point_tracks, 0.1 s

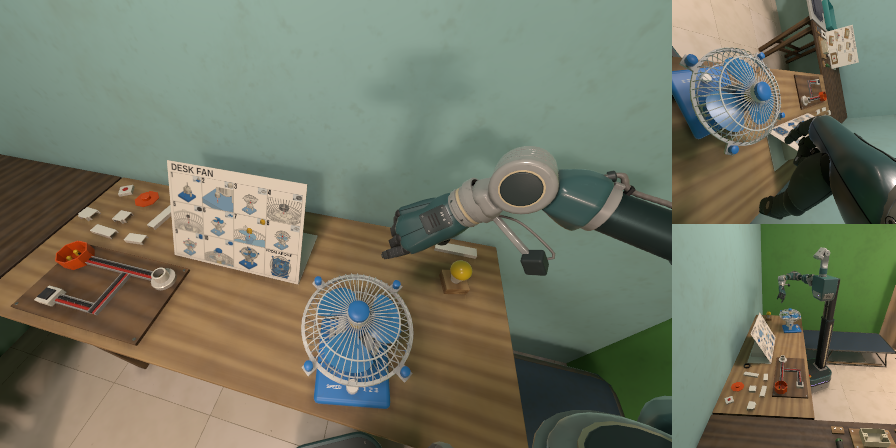R 138 43 513, -1 28 96, -95 30 -9, 54, tips 16 -1 124, 15 94 125, 6 44 74, -10 40 66, -22 39 59. Base. Camera 724, 0 -66 -75
0: (429.9, 229.6, 0.398)
1: (426.2, 239.9, 0.517)
2: (389.8, 251.9, 0.510)
3: (0.016, -0.001, 0.124)
4: (0.015, 0.094, 0.125)
5: (0.006, 0.044, 0.074)
6: (-0.010, 0.040, 0.066)
7: (-0.022, 0.039, 0.059)
base: (0.000, 0.000, 0.000)

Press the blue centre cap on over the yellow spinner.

0: (447.3, 212.7, 0.403)
1: (444.9, 231.8, 0.517)
2: (405.7, 234.0, 0.520)
3: (0.016, 0.000, 0.125)
6: (-0.010, 0.040, 0.065)
7: (-0.021, 0.039, 0.059)
